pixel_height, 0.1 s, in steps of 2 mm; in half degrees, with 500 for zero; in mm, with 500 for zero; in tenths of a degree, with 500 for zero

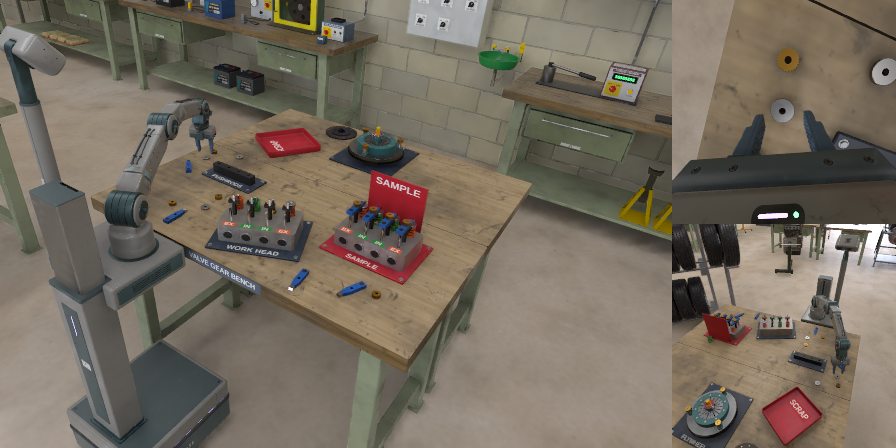R -545 1032 2144, 3 99 17, 99 -1 -12, 48. Base. Camera 2050, 3 55 83, 100 -6 0

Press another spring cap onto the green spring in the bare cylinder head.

R204149505501500500500 B500500500
